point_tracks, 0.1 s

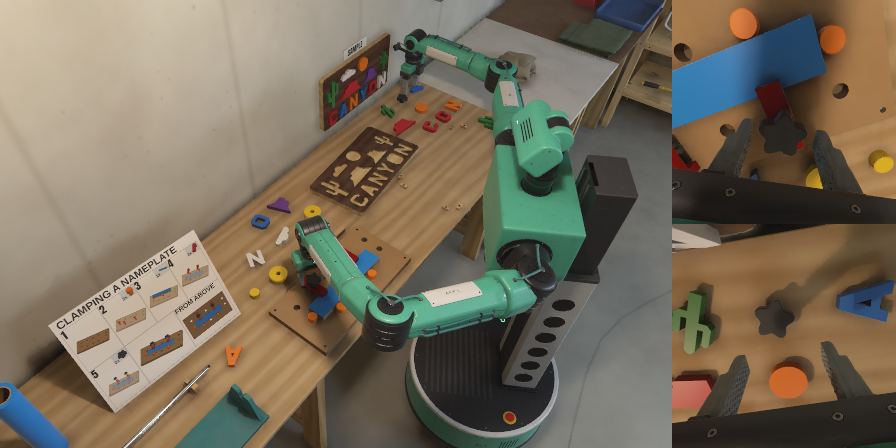R 304 -565 2257, -1 67 75, 60 -59 54, 70. L -68 157 1602, -2 67 75, -93 25 -25, 58. Base. Camera 1397, 0 -66 -75
0: (412.1, 60.0, 2.167)
1: (403.0, 90.9, 2.233)
2: (414.4, 80.9, 2.281)
10: (311.4, 251.0, 1.512)
11: (299.2, 280.4, 1.592)
12: (324.3, 273.0, 1.612)
base: (0.000, 0.000, 0.000)

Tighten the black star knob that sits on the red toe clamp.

10: (311.4, 250.9, 1.513)
11: (302.8, 284.8, 1.583)
12: (321.0, 268.9, 1.622)
